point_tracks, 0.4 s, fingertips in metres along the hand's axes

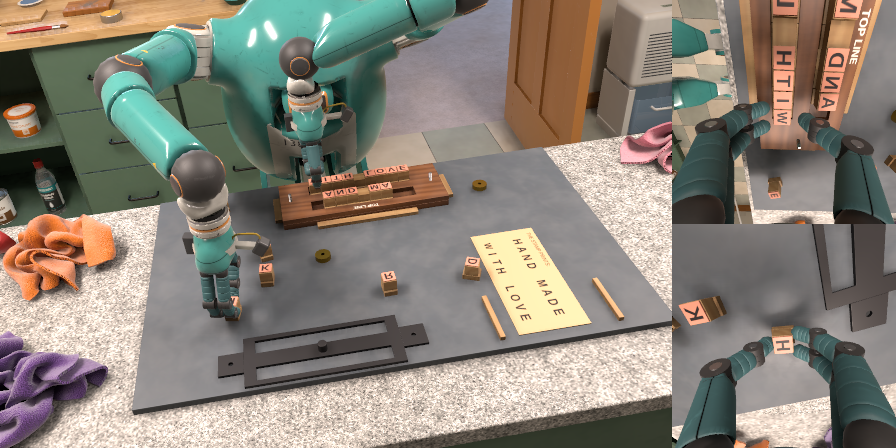R -166 121 1036, 9 79 60, -12 61 -78, 18, tips 0 -19 145, 12 16 146, -12 17 146. L -39 -96 1265, 9 79 60, 12 59 -80, 31, tips 0 24 145, 12 -24 147, -12 -23 147. Base. Camera 1605, -9 -80 -60
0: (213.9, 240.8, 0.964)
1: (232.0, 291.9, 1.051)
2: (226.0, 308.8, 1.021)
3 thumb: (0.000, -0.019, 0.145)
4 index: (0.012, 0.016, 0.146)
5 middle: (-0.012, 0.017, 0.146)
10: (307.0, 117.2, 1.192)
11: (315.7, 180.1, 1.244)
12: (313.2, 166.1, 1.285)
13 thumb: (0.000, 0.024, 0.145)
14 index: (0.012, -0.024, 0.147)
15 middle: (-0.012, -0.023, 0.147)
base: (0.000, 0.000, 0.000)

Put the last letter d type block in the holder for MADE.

0: (217.3, 204.2, 0.952)
1: (234.1, 261.7, 1.034)
2: (230.7, 271.5, 1.016)
3 thumb: (0.000, -0.010, 0.142)
4 index: (0.012, 0.010, 0.144)
5 middle: (-0.012, 0.011, 0.145)
10: (343.2, 124.8, 1.130)
11: (343.5, 190.7, 1.183)
12: (353.4, 175.5, 1.220)
13 thumb: (0.000, 0.025, 0.145)
